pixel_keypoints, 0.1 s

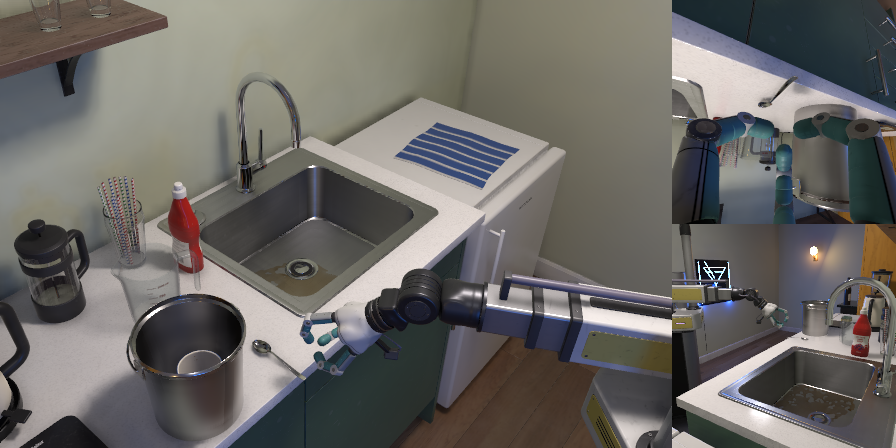R -41 228 1199, -73 44 52, -48 21 -85, 23, tips 0 -20 133, 17 10 133, -17 10 132. Camera 973, 3 -81 -59

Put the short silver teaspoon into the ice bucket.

R523648501482677502470690502t500499500i501500500m500500500
